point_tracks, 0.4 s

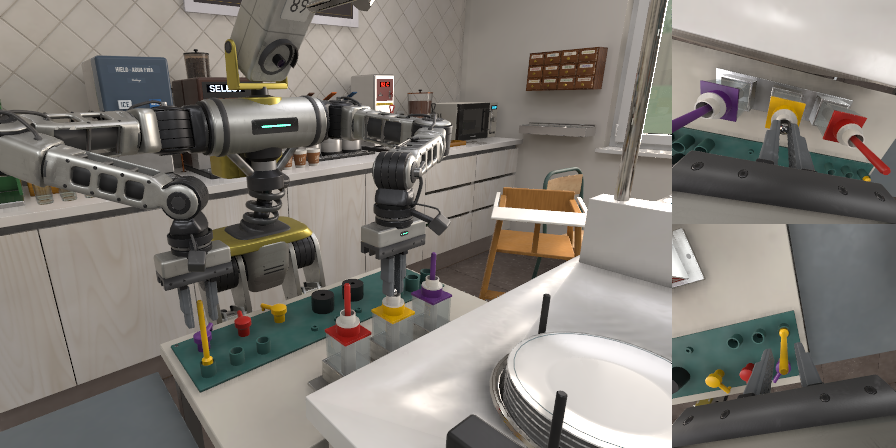R -231 158 709, 2 95 30, -80 20 -57, 30. L 102 112 737, 3 95 30, -80 20 -57, 13. Base. Camera 1279, -2 -95 -30
0: (191.3, 249.6, 0.673)
1: (214.3, 310.2, 0.723)
2: (185.8, 319.7, 0.695)
10: (393.1, 221.5, 0.701)
11: (385.3, 288.5, 0.728)
12: (398.5, 283.2, 0.746)
base: (0.000, 0.000, 0.000)

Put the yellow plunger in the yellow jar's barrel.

0: (191.3, 249.6, 0.673)
1: (210.4, 311.6, 0.719)
2: (190.0, 318.4, 0.699)
10: (392.9, 221.8, 0.701)
11: (385.9, 288.4, 0.729)
12: (397.8, 283.7, 0.746)
